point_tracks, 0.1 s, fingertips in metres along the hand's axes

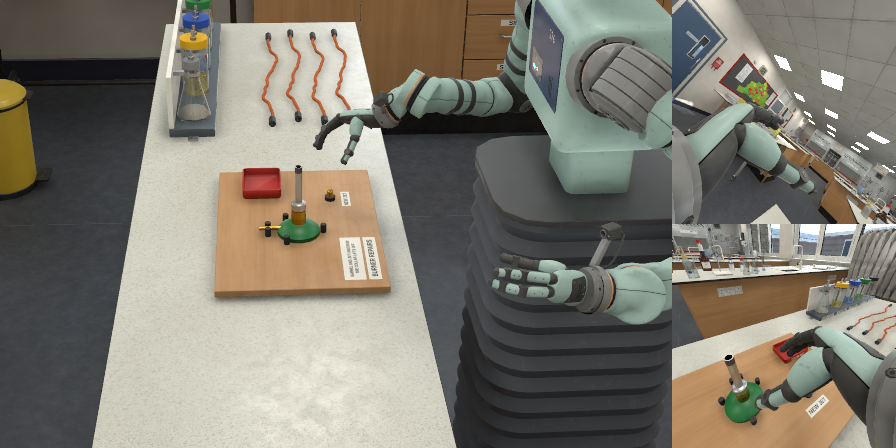R -8 -142 2166, -54 84 1, -61 -41 68, 69, tips 13 -2 105, 20 77 106, 5 81 105. L 219 57 1465, -95 -26 19, 24 -20 95, 81, tips 13 10 103, 18 -89 104, 3 -89 105. Base. Camera 1145, 1 -86 -51
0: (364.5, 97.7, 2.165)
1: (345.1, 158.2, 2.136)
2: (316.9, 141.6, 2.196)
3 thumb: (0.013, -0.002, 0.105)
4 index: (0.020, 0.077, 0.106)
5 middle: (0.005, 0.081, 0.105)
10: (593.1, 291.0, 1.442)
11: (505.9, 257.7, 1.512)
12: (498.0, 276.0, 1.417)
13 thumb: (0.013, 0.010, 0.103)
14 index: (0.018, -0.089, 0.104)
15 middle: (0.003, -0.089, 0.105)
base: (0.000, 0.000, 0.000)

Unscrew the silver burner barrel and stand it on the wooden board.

0: (358.5, 100.8, 2.154)
1: (337.1, 161.0, 2.135)
2: (314.7, 147.1, 2.184)
3 thumb: (0.013, 0.008, 0.105)
4 index: (0.020, 0.073, 0.106)
5 middle: (0.005, 0.071, 0.105)
10: (592.9, 291.3, 1.442)
11: (505.8, 257.9, 1.512)
12: (497.8, 276.3, 1.417)
